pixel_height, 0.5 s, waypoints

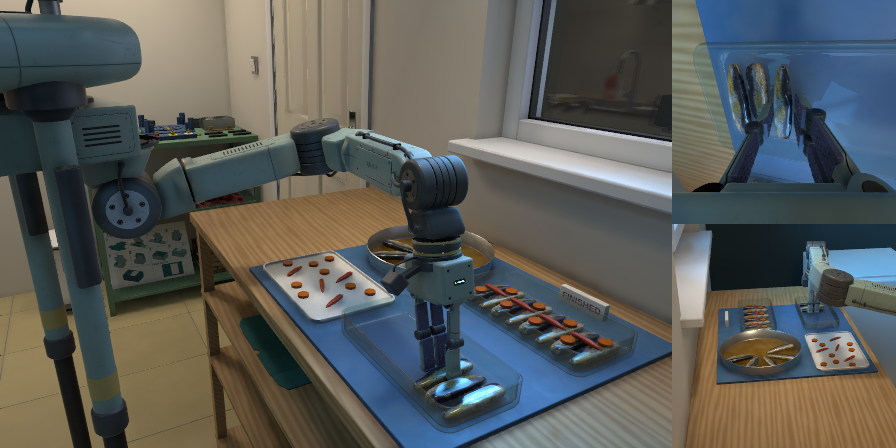R 150 412 594, 9 98 -18, -46 21 87, 26. Base. Camera 451, 0 34 94, 100 0 0

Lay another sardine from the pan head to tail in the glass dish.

R441343059500499500500 B500500500
